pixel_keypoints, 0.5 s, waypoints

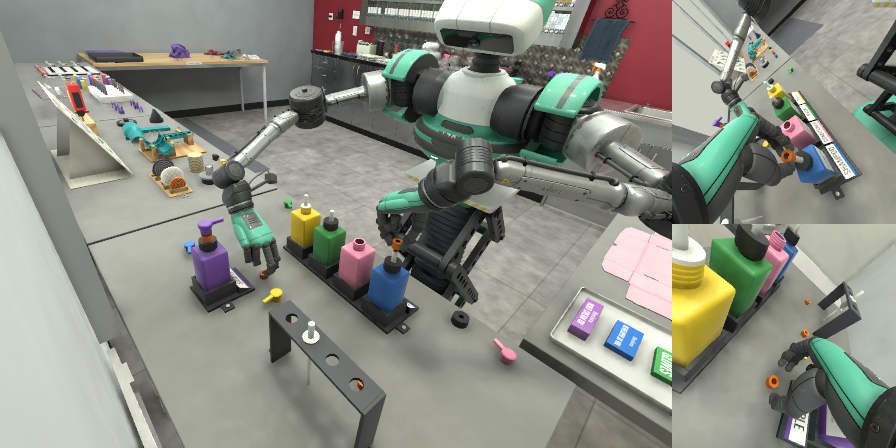R -177 95 799, -8 85 53, 68 43 -60, 43, tips 15 18 124, 24 76 125, 7 76 126, -10 40 66, -22 39 60. L 120 32 641, -8 84 53, 67 44 -60, 11, tips 14 -31 125, 24 -58 126, 6 -58 125, -10 -43 56, -22 -42 51. Base. Camera 561, 8 -84 -53

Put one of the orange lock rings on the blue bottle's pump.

R424494500419546503435568497t500499500i500500500m500500500r500500500l500500500 L571447498563531512555523501t502487496i499509497m500504498r500500500l501501501 B500500500
